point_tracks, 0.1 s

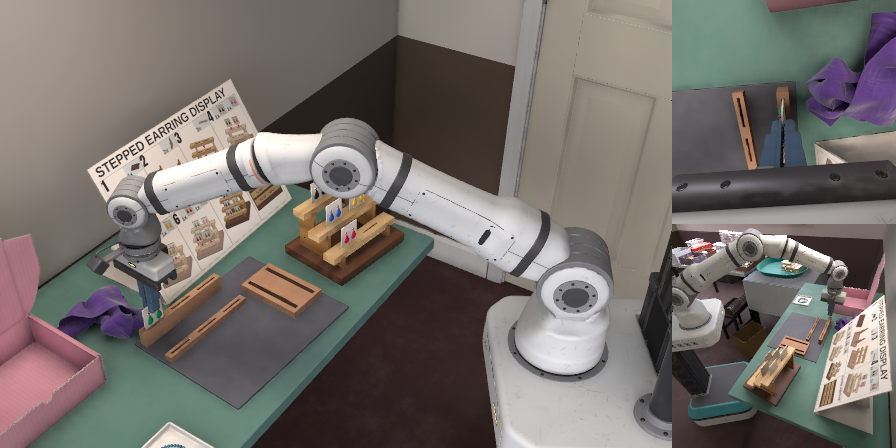R -332 143 1512, 0 80 60, -80 -36 48, 2. Base. Camera 1111, -1 -80 -60
0: (140.7, 250.5, 1.440)
1: (154.3, 305.1, 1.507)
2: (145.9, 300.3, 1.517)
base: (0.000, 0.000, 0.000)

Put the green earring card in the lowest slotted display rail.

0: (140.3, 248.6, 1.438)
1: (153.6, 303.2, 1.505)
2: (145.8, 298.7, 1.514)
